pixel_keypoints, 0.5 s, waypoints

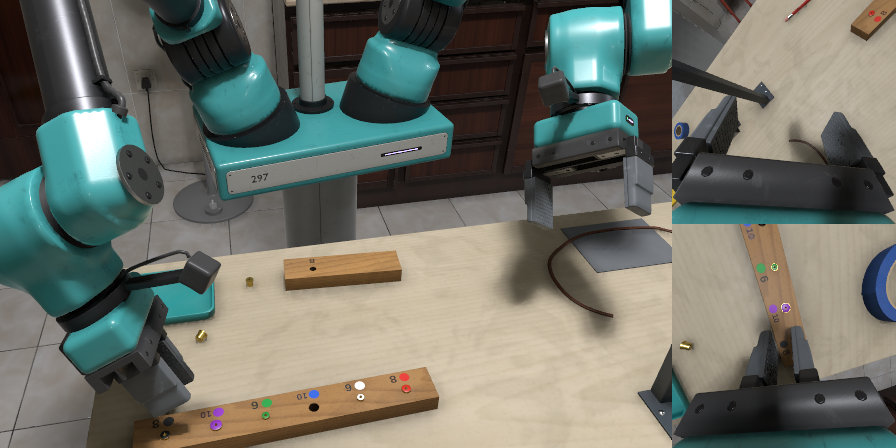R -157 153 559, 46 80 38, 10 38 -92, 19. L 263 -16 626, -8 96 -25, -66 14 74, 94. Camera 514, -1 -81 -58

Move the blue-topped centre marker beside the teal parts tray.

R298531592335681569347699580 L745320500
